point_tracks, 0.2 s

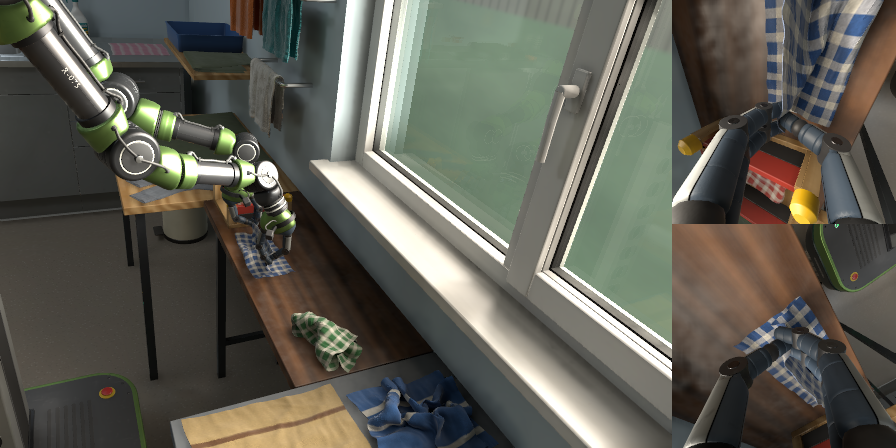R -176 91 1407, -24 85 48, -97 -26 -2, 0, tips 0 0 143, 12 -2 144, -12 8 147. L -249 -6 1559, 27 75 60, -87 45 -18, 0, tips 0 3 144, 12 -3 146, -12 -4 146. Base. Camera 822, 10 -87 -48
0: (277.6, 218.9, 1.350)
1: (272.9, 258.0, 1.407)
2: (265.6, 256.1, 1.407)
3: (0.000, 0.000, 0.143)
4: (0.012, -0.002, 0.144)
5: (-0.012, 0.008, 0.147)
10: (235.6, 188.8, 1.486)
11: (247.9, 222.4, 1.557)
12: (254.0, 219.4, 1.561)
13: (0.000, 0.003, 0.144)
14: (0.012, -0.003, 0.146)
15: (-0.012, -0.004, 0.146)
base: (0.000, 0.000, 0.000)

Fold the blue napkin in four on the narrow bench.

0: (281.2, 223.5, 1.361)
1: (276.2, 262.1, 1.418)
2: (268.9, 260.1, 1.418)
3: (0.000, 0.027, 0.124)
4: (0.012, -0.020, 0.132)
5: (-0.012, -0.020, 0.132)
10: (240.8, 193.2, 1.501)
11: (250.8, 227.2, 1.569)
12: (257.0, 224.3, 1.574)
13: (0.000, -0.026, 0.124)
14: (0.012, 0.021, 0.132)
15: (-0.012, 0.021, 0.132)
